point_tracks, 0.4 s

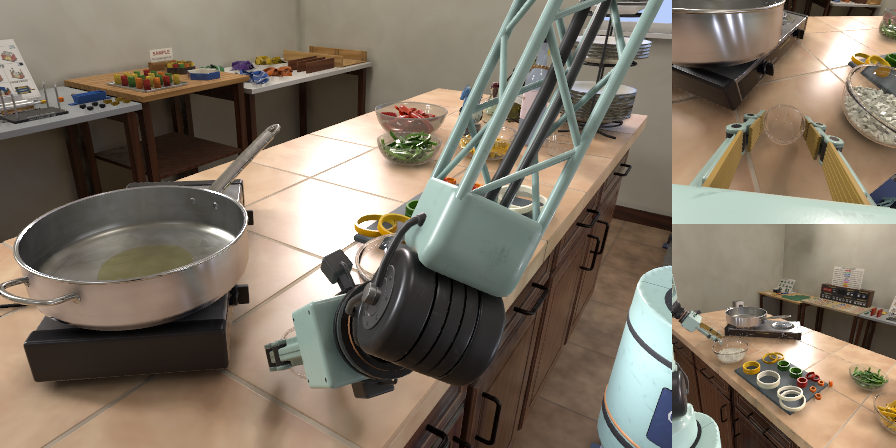R -35 166 711, -31 28 91, 92 -17 37, 71. Base. Camera 493, 0 -90 -43
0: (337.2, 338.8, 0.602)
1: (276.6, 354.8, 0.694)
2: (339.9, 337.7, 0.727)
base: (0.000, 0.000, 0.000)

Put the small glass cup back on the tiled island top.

0: (337.2, 339.7, 0.602)
1: (263.4, 359.0, 0.688)
2: (351.8, 335.1, 0.735)
